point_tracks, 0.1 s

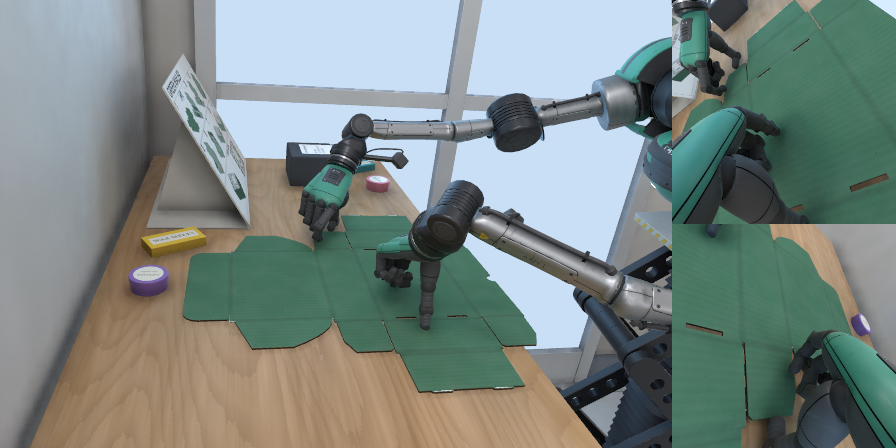R -24 27 1051, -23 90 37, -33 29 -90, 30, tips 16 15 107, 16 78 107, 6 44 75, -10 40 66, -21 39 60. L 112 117 846, -10 91 41, 30 42 -86, 73, tips 15 14 122, 15 -105 124, 6 -44 74, -10 -40 66, -21 -39 60. Base. Camera 454, 8 -91 -41
0: (337.0, 178.8, 1.007)
1: (327.1, 232.9, 1.074)
2: (317.9, 241.0, 1.029)
3: (0.016, 0.015, 0.107)
4: (0.016, 0.078, 0.107)
5: (0.006, 0.044, 0.075)
6: (-0.010, 0.040, 0.066)
7: (-0.021, 0.039, 0.060)
10: (419.5, 228.7, 0.797)
11: (420.0, 315.7, 0.806)
12: (395.4, 283.3, 0.886)
13: (0.015, 0.014, 0.122)
14: (0.015, -0.105, 0.124)
15: (0.006, -0.044, 0.074)
16: (-0.010, -0.040, 0.066)
17: (-0.021, -0.039, 0.060)
base: (0.000, 0.000, 0.000)

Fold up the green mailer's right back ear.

0: (336.1, 172.9, 0.994)
1: (326.3, 228.2, 1.061)
2: (317.1, 235.9, 1.017)
3: (0.018, 0.017, 0.106)
4: (0.016, 0.077, 0.107)
10: (416.5, 241.6, 0.804)
11: (416.0, 324.8, 0.819)
12: (395.8, 297.4, 0.886)
13: (0.014, -0.007, 0.127)
14: (0.016, -0.091, 0.127)
15: (0.007, -0.043, 0.074)
